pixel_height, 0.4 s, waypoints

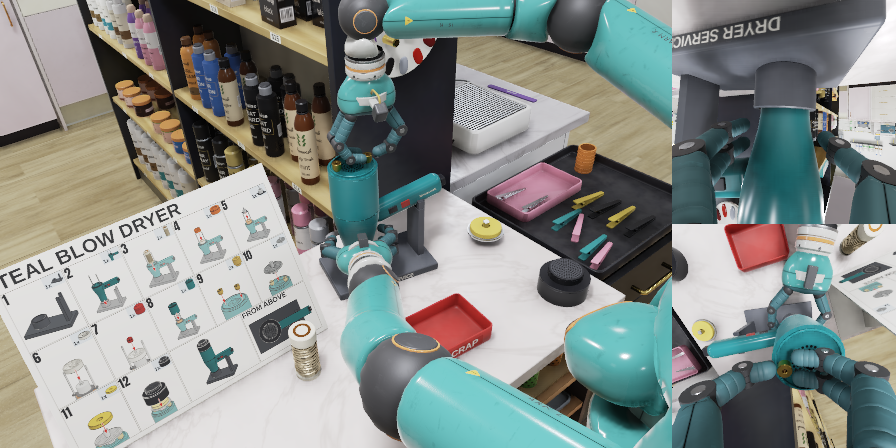R 16 488 820, -1 100 0, -96 -1 -29, 14, tips 0 -16 130, 12 15 130, -12 15 131. L -11 649 814, -9 34 94, -100 -1 -9, 74, tips 0 46 145, 12 -45 146, -12 -46 147. Base. Camera 735, -5 60 80, 100 8 0

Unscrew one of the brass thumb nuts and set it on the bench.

R368158246500502500498t500502500i500498500m500498500 L357237085500500500501t500500500i500499500m500500500 B500500500
